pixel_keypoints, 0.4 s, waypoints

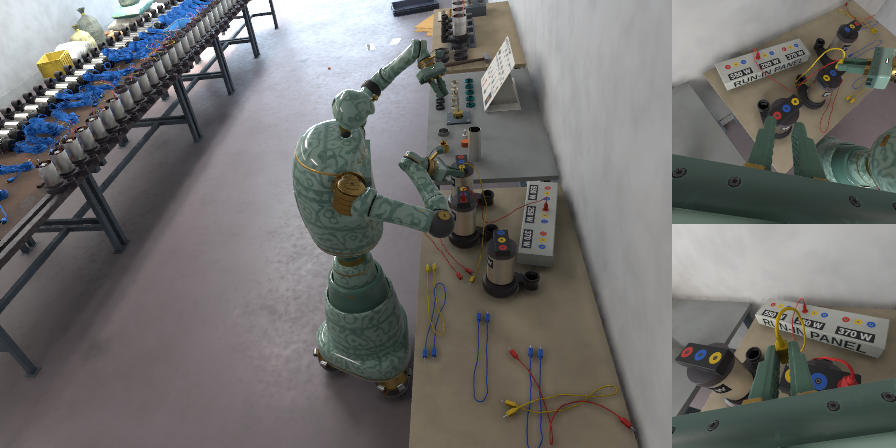R 463 -194 1963, 92 11 37, 25 56 -79, 12. L 432 -528 2117, 47 88 -7, -85 42 -32, 19. Base. Camera 1428, -17 -78 -61

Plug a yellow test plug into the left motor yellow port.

R597424510623430507625433512 L591266500 B500500500
